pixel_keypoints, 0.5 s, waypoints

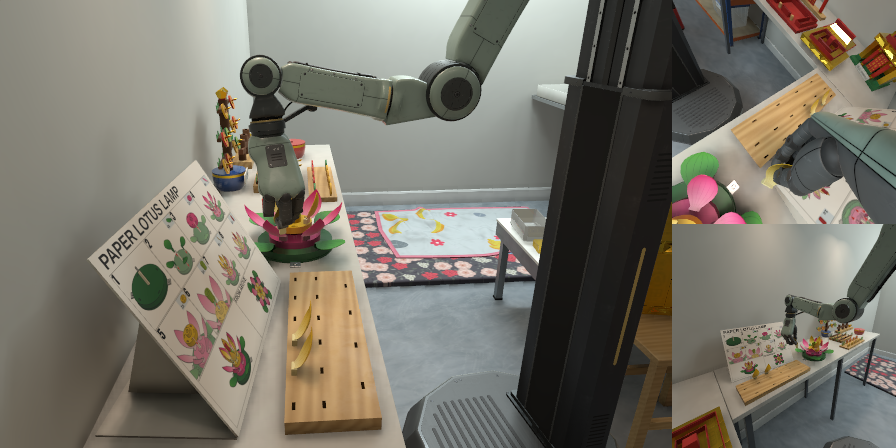R -101 -18 979, -12 67 74, 32 73 -61, 0, tips 19 48 148, 31 62 150, 8 64 150, -14 52 68. Base. Camera 517, 0 -92 -38

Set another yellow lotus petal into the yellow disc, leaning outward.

R422391615442452598436461600t500507498i499496499m500498499r500500500 B500500500
